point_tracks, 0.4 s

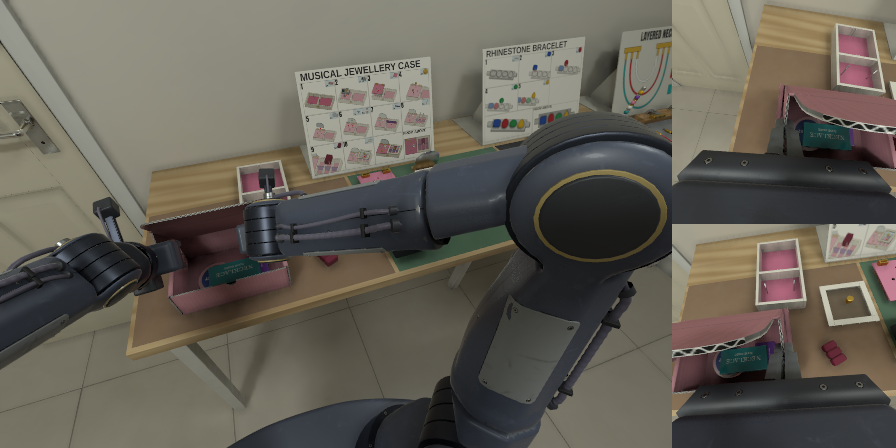R -125 23 607, -20 6 98, 96 -19 20, 2. L -321 69 565, -20 6 98, 94 -26 21, 2. Base. Camera 1417, 0 -68 -74
0: (272.1, 232.3, 0.490)
1: (267.1, 235.3, 0.605)
2: (278.0, 233.1, 0.609)
10: (134.5, 264.3, 0.448)
11: (169.2, 258.2, 0.567)
12: (156.8, 261.5, 0.562)
base: (0.000, 0.000, 0.000)

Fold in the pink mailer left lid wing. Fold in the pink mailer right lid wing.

0: (276.1, 248.8, 0.496)
1: (269.1, 241.8, 0.611)
2: (279.0, 239.8, 0.615)
10: (140.1, 282.8, 0.453)
11: (171.5, 265.7, 0.572)
12: (160.0, 268.8, 0.567)
